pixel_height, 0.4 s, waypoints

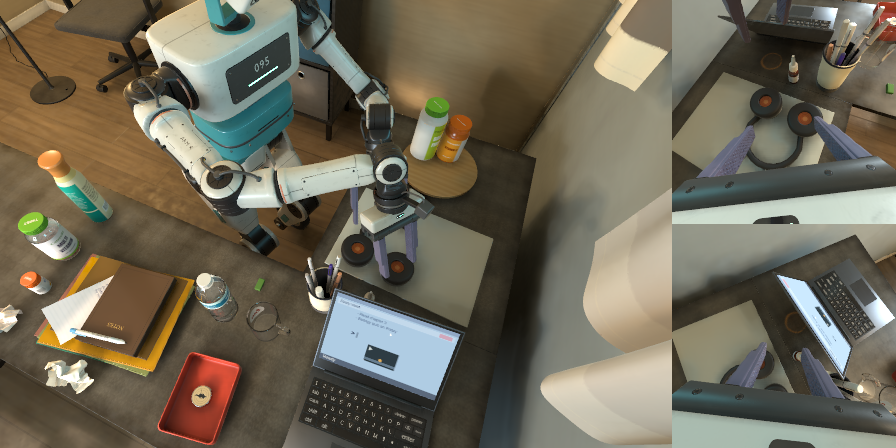R 164 746 353, 20 92 -34, -86 0 -51, 64. L 139 819 522, 6 82 -57, -99 0 -10, 110. Base. Camera 955, 3 85 52, 100 -3 0

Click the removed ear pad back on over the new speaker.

R397262209500500500500 L381212141500500500500 B500500500
